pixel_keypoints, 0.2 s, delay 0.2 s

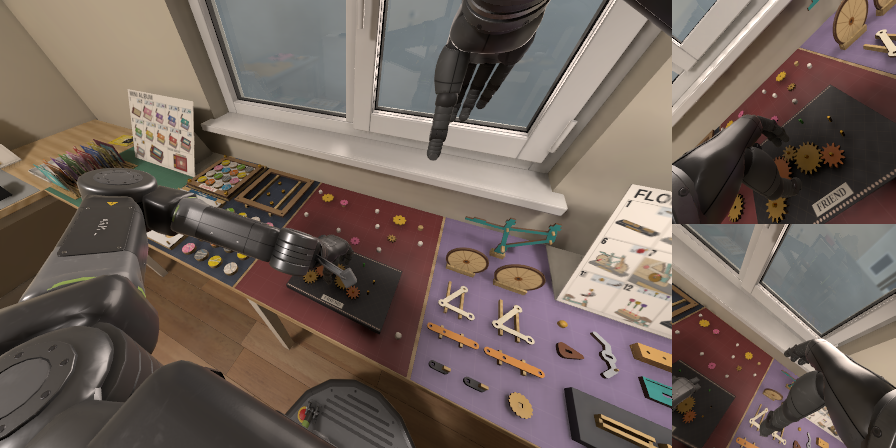R 141 -129 303, 3 67 74, 40 -69 61, 96, tips 15 -12 123, 21 106 124, 4 106 125, -13 107 122, -28 104 102. L 3 118 589, 4 67 74, -55 63 -55, 57, tips 15 -10 125, 24 -82 125, 6 -83 125, -10 -41 65, -21 -39 59. Camera 574, -3 -67 -74

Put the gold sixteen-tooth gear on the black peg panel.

R640173499596388500607333499 L463499568461559554478526561t500500500i500500500m500500500r500500500l500500500
